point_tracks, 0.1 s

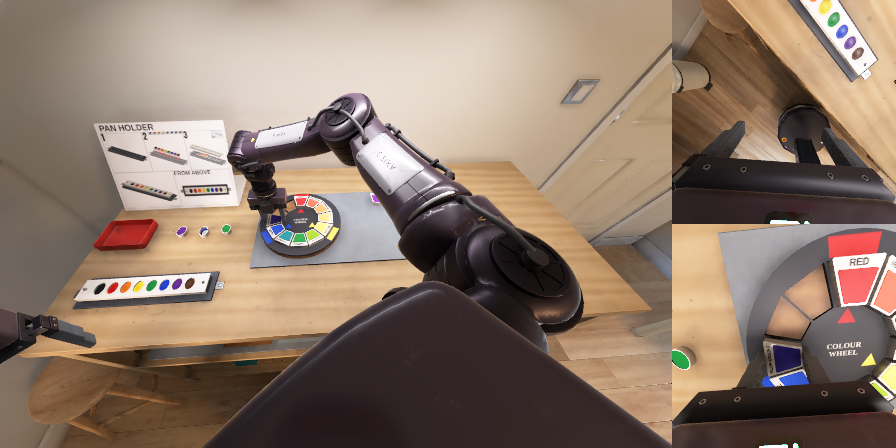R -210 -16 767, 0 64 77, 100 -5 5, 49. L -447 219 335, 0 64 77, 72 -53 45, 110. Base. Head -44 50. Camera 626, 0 -64 -77
0: (265.3, 192.2, 0.674)
1: (263.5, 218.8, 0.765)
2: (283.9, 217.8, 0.768)
10: (-77.0, 354.2, 0.243)
11: (88.8, 336.5, 0.364)
12: (-26.2, 408.6, 0.306)
base: (0.000, 0.000, 0.000)
head: (-0.767, 0.874)

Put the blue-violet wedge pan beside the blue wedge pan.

0: (265.3, 192.6, 0.675)
1: (265.4, 219.1, 0.766)
2: (281.9, 218.2, 0.769)
10: (-76.9, 354.0, 0.243)
11: (88.8, 336.4, 0.364)
12: (-26.2, 408.5, 0.306)
head: (-0.765, 0.874)
